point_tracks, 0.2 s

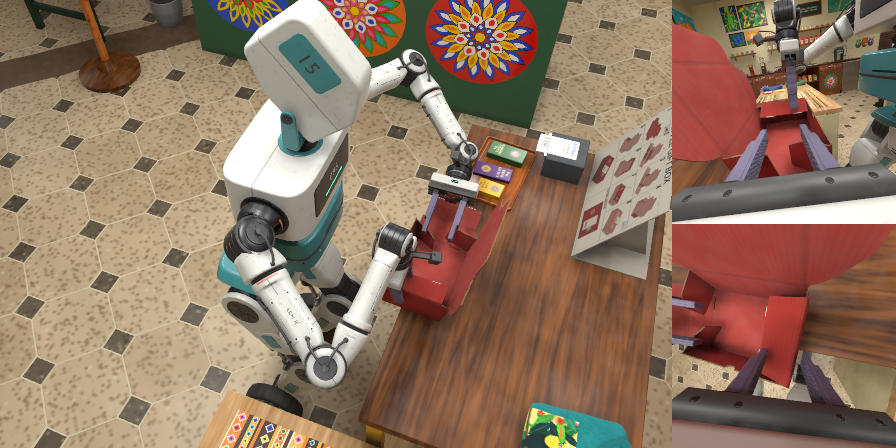R 166 154 1563, 16 47 87, -36 85 -39, 62. L 267 24 1653, -36 84 -40, -92 -27 26, 59. Base. Camera 2233, -2 -62 -78
0: (398.8, 265.5, 1.459)
1: (407.3, 270.6, 1.579)
2: (396.8, 300.1, 1.547)
10: (450.0, 194.6, 1.702)
11: (422.2, 228.0, 1.664)
12: (451.3, 236.4, 1.643)
base: (0.000, 0.000, 0.000)

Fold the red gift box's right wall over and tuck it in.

0: (397.0, 267.1, 1.462)
1: (406.7, 270.6, 1.583)
2: (396.0, 300.3, 1.553)
10: (450.2, 195.4, 1.703)
11: (422.5, 228.8, 1.666)
12: (451.6, 237.2, 1.645)
